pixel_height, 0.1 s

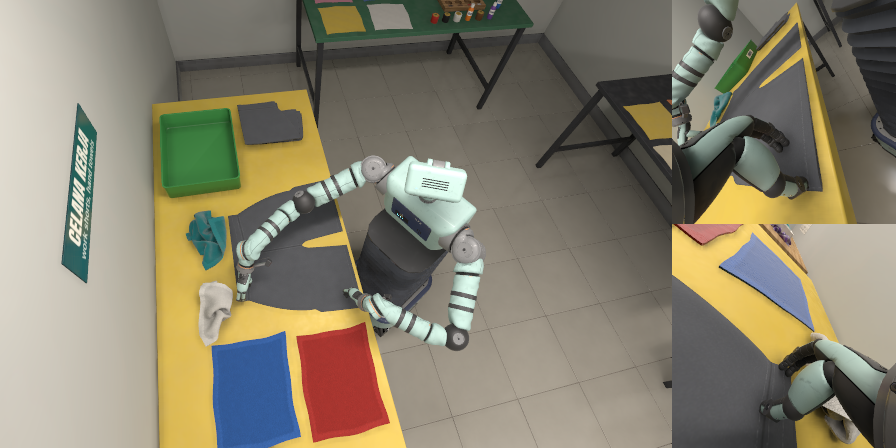R -219 1517 539, 0 100 0, -30 0 -95, 46, tips 13 10 104, 18 69 105, 4 68 105. L 208 1519 519, -1 100 0, 69 1 -72, 46, tips 13 -10 104, 18 -68 105, 4 -69 105. Base. Camera 1532, 8 87 49, 100 -9 0

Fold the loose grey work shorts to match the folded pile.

R245291013500500500501t500500500i500500500m500501501 L353299010500500500501t500500500i500500500m500500501 B500500500
